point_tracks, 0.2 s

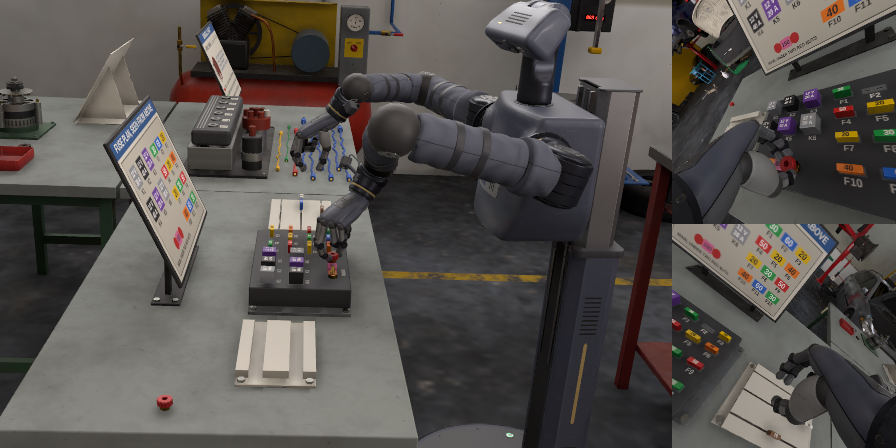R -62 -145 2019, -4 94 35, -100 -3 -5, 23, tips 14 28 124, 24 66 125, 6 65 125, -10 40 66, -22 39 60. L -7 62 1754, -4 94 35, 81 -17 56, 16, tips 15 -32 124, 23 -63 125, 6 -63 125, -10 -41 57, -22 -41 52. Base. Camera 1554, 5 -94 -35
0: (311.9, 117.4, 1.978)
1: (318.8, 165.1, 2.021)
2: (301.6, 164.5, 2.018)
3: (0.014, 0.028, 0.124)
4: (0.024, 0.066, 0.125)
5: (0.006, 0.065, 0.125)
6: (-0.010, 0.040, 0.066)
7: (-0.022, 0.039, 0.060)
10: (334.5, 199.0, 1.712)
11: (338.8, 250.0, 1.764)
12: (325.1, 253.2, 1.744)
13: (0.015, -0.032, 0.124)
14: (0.023, -0.063, 0.125)
15: (0.006, -0.063, 0.125)
16: (-0.010, -0.041, 0.057)
17: (-0.022, -0.041, 0.052)
base: (0.000, 0.000, 0.000)

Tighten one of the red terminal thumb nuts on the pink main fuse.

0: (311.7, 117.5, 1.978)
1: (318.6, 165.1, 2.020)
2: (301.5, 164.6, 2.018)
3: (0.015, 0.028, 0.124)
7: (-0.022, 0.039, 0.059)
10: (333.8, 198.9, 1.713)
11: (336.3, 251.4, 1.756)
12: (326.4, 251.6, 1.753)
13: (0.016, -0.048, 0.119)
14: (0.022, -0.054, 0.122)
15: (0.005, -0.056, 0.121)
17: (-0.021, -0.041, 0.051)
